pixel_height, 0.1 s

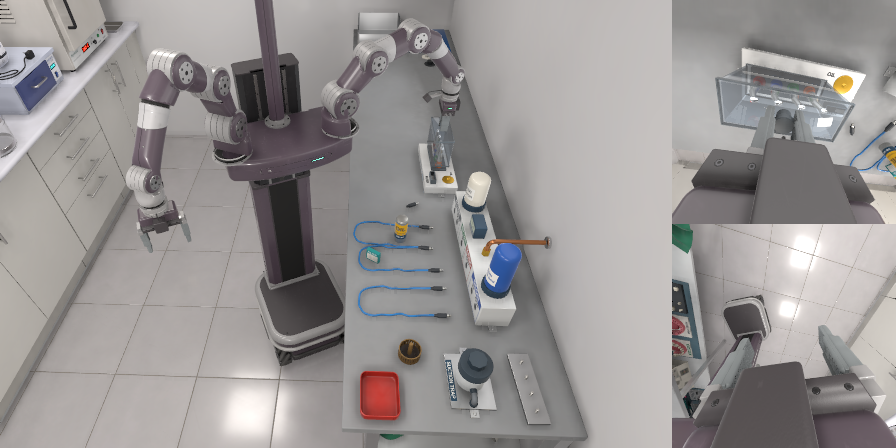R -476 916 848, 0 100 0, -93 0 -38, 94. L 421 1001 1549, -1 100 0, -3 0 -100, 27. Base. Camera 1197, -1 71 71, 100 1 0

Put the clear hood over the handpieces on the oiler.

R168240280 L442126189500500500474
